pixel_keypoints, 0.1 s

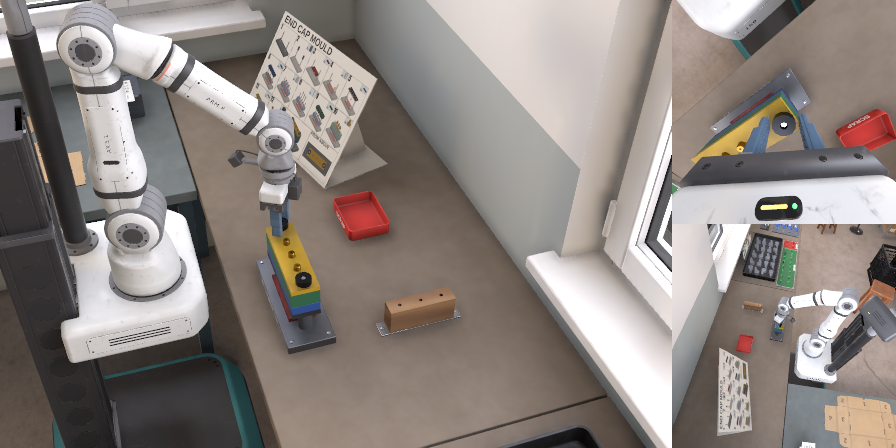R -115 -3 1735, 0 76 64, 21 -63 75, 42. Base. Camera 2015, 0 -76 -65

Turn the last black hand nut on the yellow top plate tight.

R441428500443502509446492492 B500500500
